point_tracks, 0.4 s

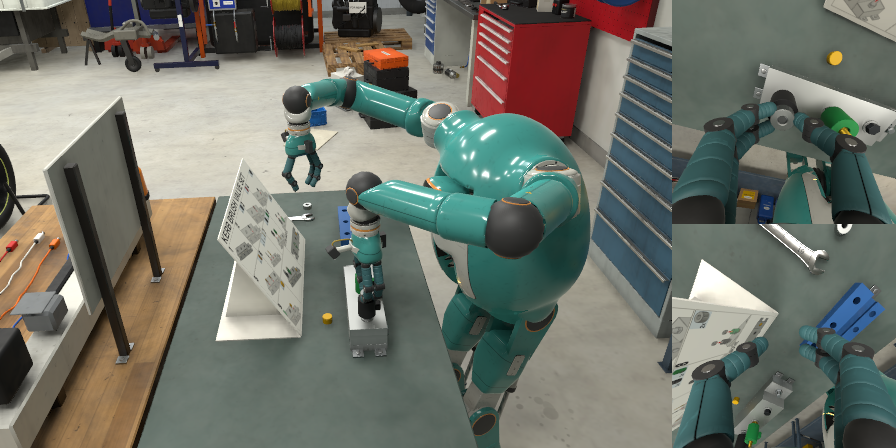R -91 -113 1540, 4 87 48, 76 -34 55, 34, tips 0 -26 145, 12 25 147, -12 25 147. L 64 140 1169, 4 87 49, -30 -46 83, 18, tips 0 18 145, 12 -16 147, -12 -17 147. Base. Camera 830, -4 -87 -49
0: (299.1, 141.0, 1.482)
1: (294.4, 185.0, 1.525)
2: (309.8, 179.2, 1.555)
3: (0.000, -0.026, 0.145)
4: (0.012, 0.025, 0.147)
5: (-0.012, 0.025, 0.147)
10: (364.7, 240.8, 1.110)
11: (362.5, 284.6, 1.185)
12: (368.8, 294.6, 1.153)
13: (0.000, 0.018, 0.145)
14: (0.012, -0.016, 0.147)
15: (-0.012, -0.017, 0.147)
base: (0.000, 0.000, 0.000)

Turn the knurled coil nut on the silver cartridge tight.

0: (299.3, 141.0, 1.482)
1: (294.6, 184.9, 1.525)
2: (309.9, 179.1, 1.555)
3: (0.000, -0.026, 0.146)
5: (-0.012, 0.024, 0.147)
10: (366.8, 241.0, 1.109)
11: (370.1, 287.2, 1.176)
12: (364.1, 292.6, 1.160)
13: (0.000, 0.005, 0.140)
14: (0.012, -0.007, 0.144)
15: (-0.012, -0.008, 0.144)
